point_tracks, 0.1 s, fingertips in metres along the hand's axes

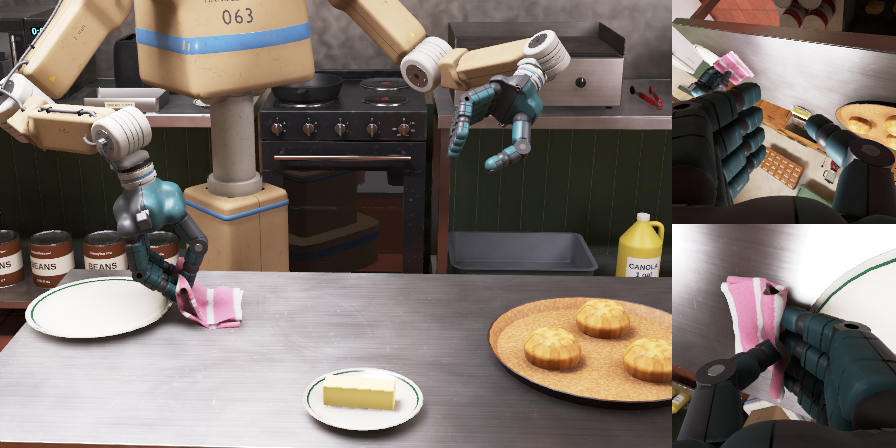R -275 91 1600, 27 90 35, -95 30 -2, 0, tips 0 -16 179, 43 5 183, 14 5 183, -14 5 183, -43 5 183. L 270 -142 1778, -58 75 -33, 81 56 -16, 51, tips 0 40 181, 43 -36 183, 14 -36 183, -14 -36 183, -43 -36 183. Camera 1592, -1 -94 -34
0: (151.4, 213.3, 1.558)
1: (181.0, 274.2, 1.600)
2: (169.8, 277.7, 1.600)
3 thumb: (0.000, -0.016, 0.179)
4 index: (0.043, 0.005, 0.183)
5 middle: (0.014, 0.005, 0.183)
6 ring: (-0.014, 0.005, 0.183)
7 little: (-0.043, 0.005, 0.183)
10: (508.6, 104.4, 1.818)
11: (491.9, 158.7, 1.773)
12: (460.8, 138.5, 1.784)
13 thumb: (0.000, 0.040, 0.181)
14 index: (0.043, -0.036, 0.183)
15 middle: (0.014, -0.036, 0.183)
16 ring: (-0.014, -0.036, 0.183)
17 little: (-0.043, -0.036, 0.183)

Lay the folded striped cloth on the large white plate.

0: (133.1, 214.3, 1.553)
1: (163.2, 275.2, 1.596)
2: (152.1, 278.8, 1.596)
3 thumb: (0.000, 0.005, 0.170)
4 index: (0.043, -0.003, 0.180)
5 middle: (0.014, -0.003, 0.180)
6 ring: (-0.014, -0.003, 0.180)
7 little: (-0.043, -0.003, 0.180)
10: (508.8, 104.5, 1.818)
11: (492.0, 158.8, 1.772)
12: (461.1, 138.6, 1.784)
13 thumb: (0.000, 0.041, 0.181)
14 index: (0.043, -0.036, 0.184)
15 middle: (0.014, -0.036, 0.184)
16 ring: (-0.014, -0.037, 0.184)
17 little: (-0.043, -0.037, 0.184)
